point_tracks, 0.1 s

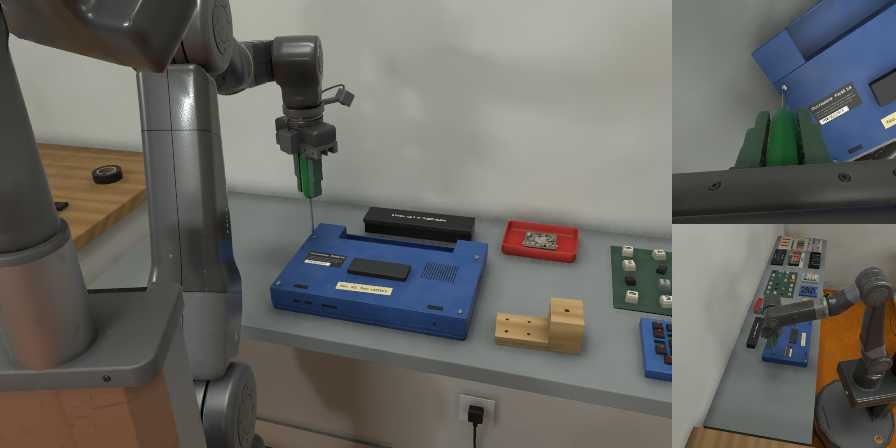R -47 -66 1124, 5 88 47, 66 32 -68, 24. Base. Camera 1438, -5 -88 -47
0: (303.5, 120.8, 1.067)
1: (300.7, 182.4, 1.138)
2: (316.4, 189.4, 1.109)
base: (0.000, 0.000, 0.000)

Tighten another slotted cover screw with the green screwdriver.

0: (303.3, 119.2, 1.066)
1: (303.3, 183.6, 1.126)
2: (313.4, 185.1, 1.118)
